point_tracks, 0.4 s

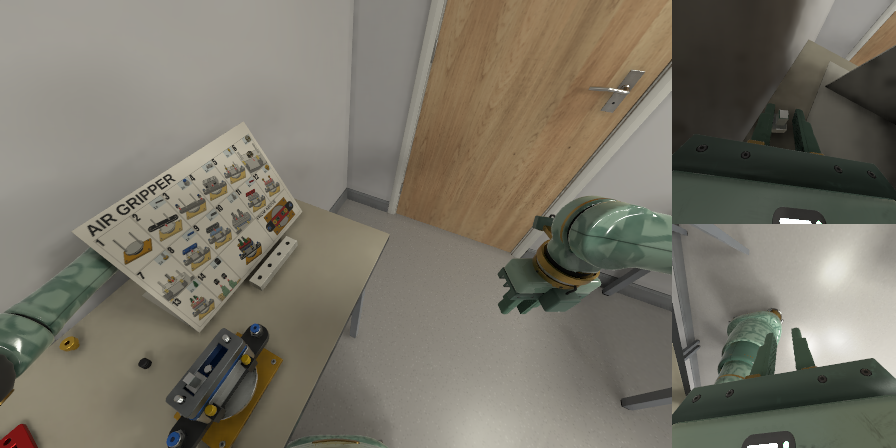R 321 148 474, 0 67 74, 100 -1 0, 23. L -406 -4 747, 17 -20 97, 98 10 -15, 26. Base. Head 0 48. Camera 593, 0 -67 -74
0: (554.9, 269.4, 0.385)
1: (501.7, 305.3, 0.474)
2: (525.3, 305.1, 0.474)
10: (157.1, 231.4, 0.631)
11: (199.1, 222.4, 0.744)
12: (184.4, 220.8, 0.751)
base: (0.000, 0.000, 0.000)
head: (-0.001, 0.837)

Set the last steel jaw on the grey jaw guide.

0: (554.9, 269.4, 0.384)
1: (501.7, 305.4, 0.474)
2: (525.3, 305.2, 0.474)
10: (157.0, 231.3, 0.631)
11: (194.9, 221.9, 0.746)
12: (188.5, 221.1, 0.749)
